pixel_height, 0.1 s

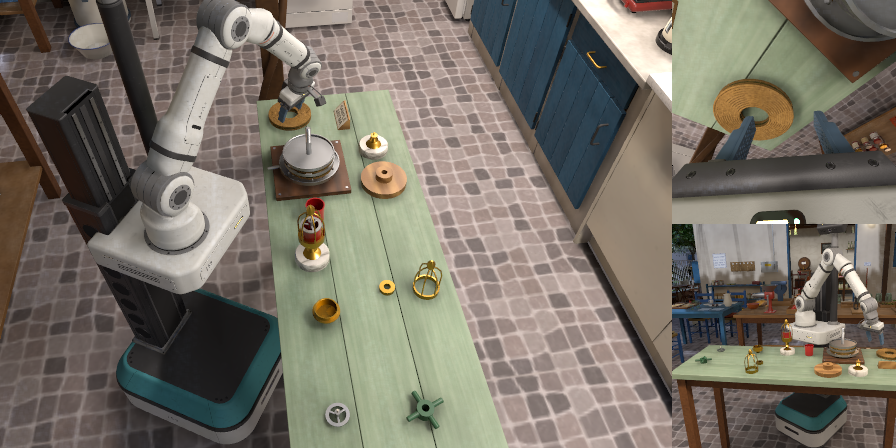R -133 1153 1415, -26 94 21, -61 1 -79, 70. Base. Camera 1239, 1 77 64, 100 -1 0

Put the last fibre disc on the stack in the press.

R282110067506500508500
